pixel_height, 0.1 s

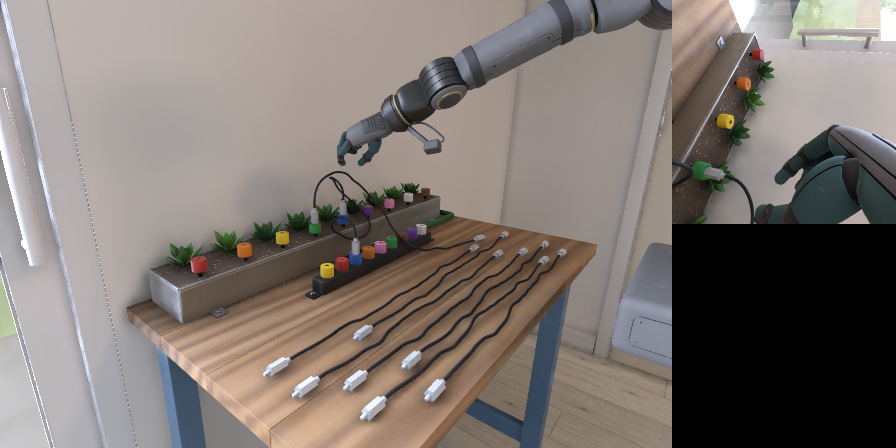R 31 115 769, -21 70 68, -97 -4 -25, 13, tips 13 21 105, 13 58 105, 5 37 62. Base. Camera 354, 0 30 95, 100 1 0

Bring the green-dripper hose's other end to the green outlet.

R388169220499524499499t500500500i500500500m500500500 B500500500
